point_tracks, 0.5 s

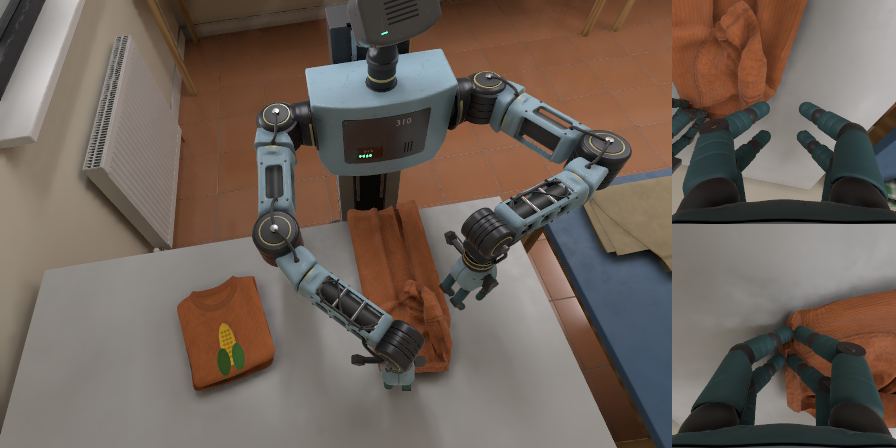R 133 329 882, 10 53 84, 3 -85 53, 0, tips 19 2 130, 19 17 130, -19 10 132, -19 -6 132. L 280 151 864, 8 61 79, 90 -39 21, 30, tips 18 23 131, 19 -23 131, -19 -23 131, -19 23 131. Base. Camera 1753, -6 -53 -84
0: (396.9, 358.7, 0.781)
1: (395.2, 376.7, 0.877)
2: (394.7, 367.3, 0.887)
3: (0.019, 0.002, 0.130)
4: (0.019, 0.017, 0.130)
5: (-0.019, 0.010, 0.132)
6: (-0.019, -0.006, 0.132)
10: (475.4, 263.0, 0.769)
11: (473.9, 287.7, 0.869)
12: (454.9, 297.6, 0.858)
13: (0.018, 0.023, 0.131)
14: (0.019, -0.023, 0.131)
15: (-0.019, -0.023, 0.131)
16: (-0.019, 0.023, 0.131)
base: (0.000, 0.000, 0.000)

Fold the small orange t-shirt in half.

0: (396.9, 358.7, 0.781)
1: (395.2, 376.7, 0.877)
2: (394.8, 367.3, 0.887)
3: (0.019, 0.025, 0.113)
4: (0.019, -0.020, 0.107)
5: (-0.019, -0.033, 0.099)
6: (-0.019, 0.034, 0.099)
10: (463.9, 248.1, 0.788)
11: (460.8, 271.3, 0.892)
12: (448.1, 286.3, 0.872)
15: (-0.019, -0.024, 0.131)
